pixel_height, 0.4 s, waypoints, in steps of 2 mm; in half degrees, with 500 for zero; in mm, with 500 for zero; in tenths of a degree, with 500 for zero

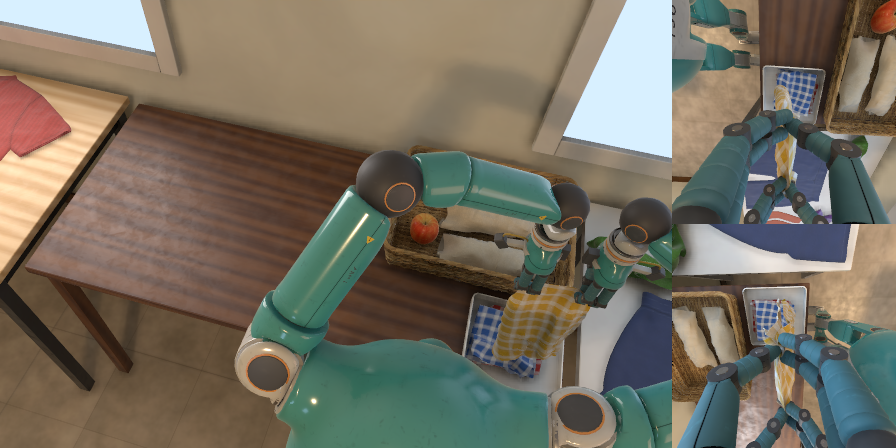R 479 945 520, -2 100 0, -25 0 -97, 0, tips 0 -12 145, 12 2 146, -12 2 147. L 370 944 546, 2 100 0, 26 0 96, 0, tips 0 11 144, 12 1 145, -12 -2 146. Base. Camera 2050, 1 81 58, 100 -2 0

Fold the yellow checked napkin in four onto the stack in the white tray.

R584282553500501501500t500506498i500497498m500496498 L525268555500501501500t500496498i500501499m500504498 B500500500
